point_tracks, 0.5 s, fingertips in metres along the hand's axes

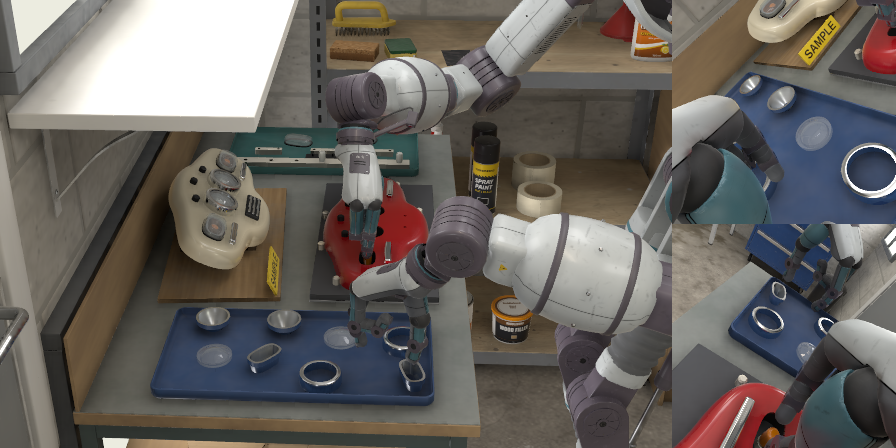R 52 32 1716, 1 88 48, -6 48 -88, 5, tips 22 40 153, 24 76 155, 9 56 79. L 74 177 1467, 1 88 48, 88 22 -43, 41, tips 22 -16 153, 21 -100 155, 8 -54 93. Base. Camera 925, -1 -88 -48
0: (365.3, 179.3, 1.658)
1: (365.1, 237.9, 1.727)
2: (364.7, 245.1, 1.705)
3 thumb: (0.022, 0.040, 0.153)
4 index: (0.024, 0.076, 0.155)
5 middle: (0.009, 0.056, 0.079)
10: (385.9, 273.3, 1.410)
11: (403.8, 348.1, 1.454)
12: (366.7, 337.0, 1.480)
13 thumb: (0.022, -0.016, 0.153)
14 index: (0.021, -0.100, 0.155)
15 middle: (0.008, -0.054, 0.093)
base: (0.000, 0.000, 0.000)

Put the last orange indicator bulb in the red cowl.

0: (358.4, 170.9, 1.654)
1: (358.6, 229.9, 1.723)
2: (358.1, 237.0, 1.701)
5 middle: (0.008, 0.055, 0.091)
10: (385.9, 273.4, 1.410)
11: (403.8, 348.2, 1.454)
12: (366.6, 337.1, 1.480)
13 thumb: (0.022, -0.015, 0.153)
15 middle: (0.008, -0.054, 0.094)
